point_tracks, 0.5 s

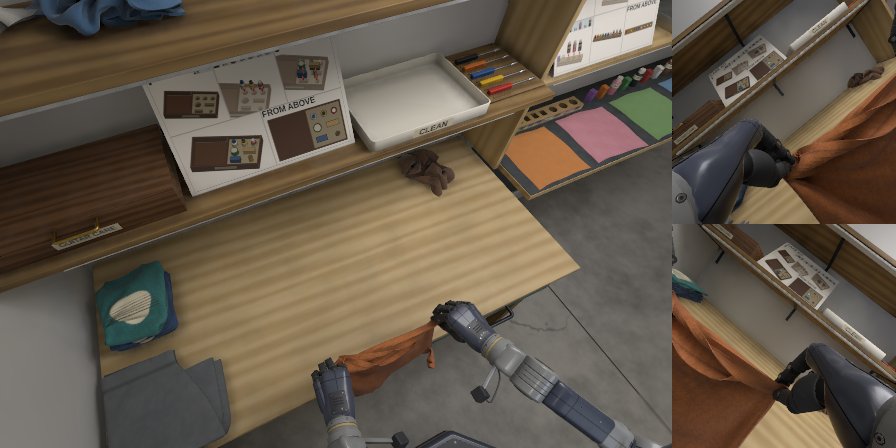R 251 234 888, -34 8 94, -52 -85 -12, 0, tips 16 37 125, 22 51 126, 8 51 127, -12 47 122, -28 48 109. L 2 333 825, -11 -2 99, 17 98 4, 0, tips 12 -43 123, 22 -48 125, 1 -50 127, -13 -47 121, -28 -49 109. Base. Camera 1063, -1 -55 -84
0: (470.3, 327.1, 0.775)
1: (438.6, 321.0, 0.889)
2: (434.7, 314.4, 0.887)
3: (0.016, 0.037, 0.125)
4: (0.022, 0.051, 0.126)
5: (0.008, 0.051, 0.127)
6: (-0.012, 0.047, 0.122)
7: (-0.028, 0.048, 0.109)
10: (342.7, 393.5, 0.706)
11: (336.7, 372.1, 0.826)
12: (335.2, 363.7, 0.825)
13: (0.012, -0.043, 0.123)
14: (0.022, -0.048, 0.125)
15: (0.001, -0.050, 0.127)
16: (-0.013, -0.047, 0.121)
17: (-0.028, -0.049, 0.109)
base: (0.000, 0.000, 0.000)

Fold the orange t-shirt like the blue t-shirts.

0: (440.6, 302.1, 0.863)
1: (417.6, 302.5, 0.977)
2: (413.9, 296.2, 0.976)
3: (0.020, 0.078, 0.103)
4: (0.018, 0.027, 0.114)
5: (0.005, 0.038, 0.119)
10: (326.9, 357.6, 0.795)
11: (323.8, 347.5, 0.913)
12: (322.1, 339.7, 0.914)
13: (0.020, -0.077, 0.103)
14: (0.018, -0.027, 0.114)
15: (0.005, -0.037, 0.119)
